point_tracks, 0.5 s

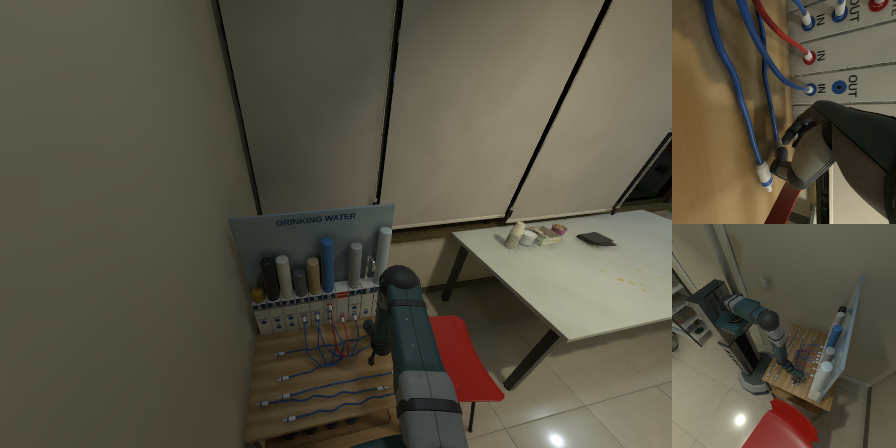R 186 492 1026, 48 50 73, -58 -44 68, 1, tips 18 35 105, 19 57 107, 6 43 73. Camera 1775, 0 -84 -54
0: (365.7, 326.2, 0.939)
1: (377.1, 332.1, 1.019)
2: (374.0, 328.7, 1.033)
3: (0.018, 0.035, 0.105)
4: (0.019, 0.057, 0.107)
5: (0.006, 0.043, 0.073)

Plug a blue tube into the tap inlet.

0: (363.7, 321.3, 0.954)
1: (375.3, 327.6, 1.034)
2: (371.8, 323.9, 1.050)
3: (0.018, 0.034, 0.106)
4: (0.018, 0.061, 0.109)
5: (0.007, 0.043, 0.074)
